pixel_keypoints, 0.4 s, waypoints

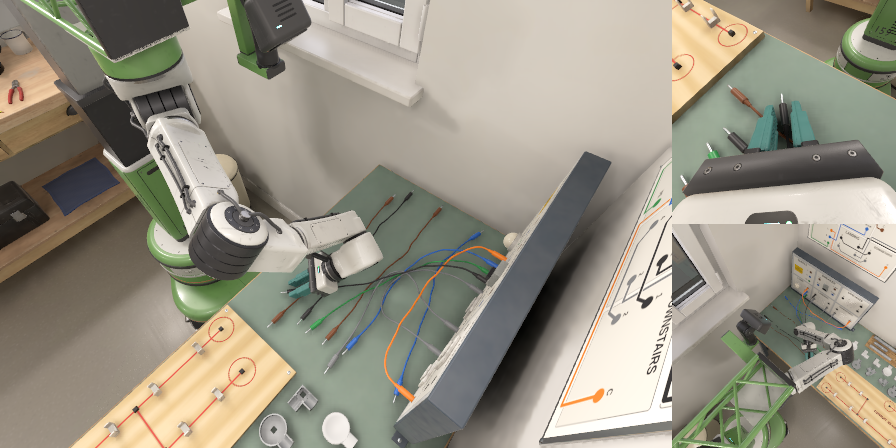R -106 169 881, -75 46 48, -12 -81 58, 23. Base. Camera 1691, -2 -58 -81

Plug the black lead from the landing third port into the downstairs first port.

R493569501459600509458589494 B500500500
